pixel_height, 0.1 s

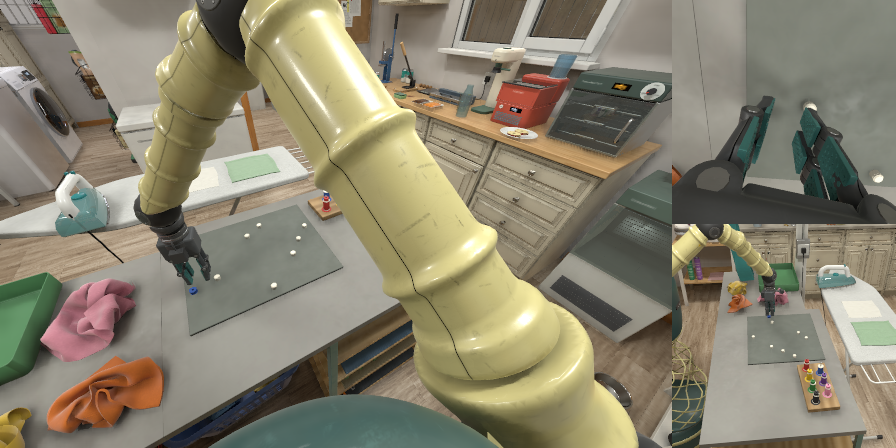R -396 554 436, 0 100 1, 95 0 32, 34. Base. Camera 626, 0 65 76, 100 0 0

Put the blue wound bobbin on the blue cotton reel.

R187277069500500501500 B500500500
